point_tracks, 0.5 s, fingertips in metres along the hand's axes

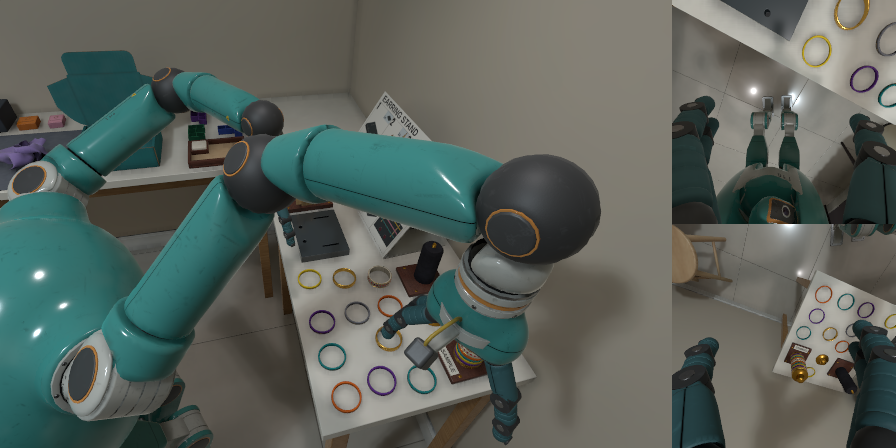R 118 160 412, -6 72 69, -63 -56 54, 126, tips 0 -75 146, 12 74 147, -12 74 147. L -141 -9 824, -6 72 69, 63 56 -54, 126, tips 0 75 145, 12 -74 147, -12 -74 147. Base. Camera 758, 6 -72 -69
0: (478.4, 307.4, 0.329)
1: (501.8, 427.6, 0.373)
2: (395.2, 323.1, 0.451)
3 thumb: (0.000, -0.075, 0.146)
4 index: (0.012, 0.074, 0.147)
5 middle: (-0.012, 0.074, 0.147)
10: (266.3, 173.7, 0.742)
11: (289.1, 238.3, 0.785)
12: (252.7, 200.9, 0.864)
13 thumb: (0.000, 0.075, 0.145)
14 index: (0.012, -0.074, 0.147)
15 middle: (-0.012, -0.074, 0.147)
base: (0.000, 0.000, 0.000)

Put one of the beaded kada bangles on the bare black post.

0: (477.4, 303.9, 0.331)
1: (500.9, 424.3, 0.374)
2: (394.8, 320.8, 0.453)
10: (266.4, 173.1, 0.744)
11: (289.1, 237.5, 0.787)
12: (252.8, 200.4, 0.866)
base: (0.026, 0.043, 0.219)
